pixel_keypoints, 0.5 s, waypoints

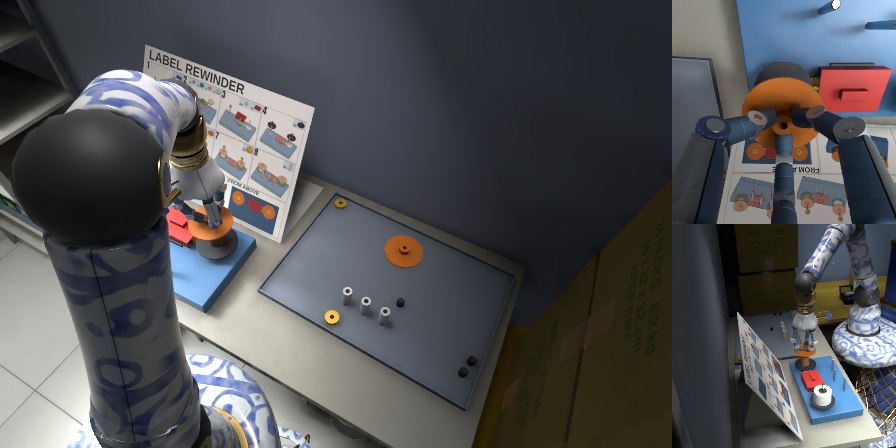R -239 -14 786, -4 60 80, -54 -68 49, 15, tips 0 -16 146, 13 8 146, -13 8 146. Camera 756, 4 -61 -79

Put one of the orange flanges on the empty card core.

R359423504376495508372484499t500514492i485487490m515489491
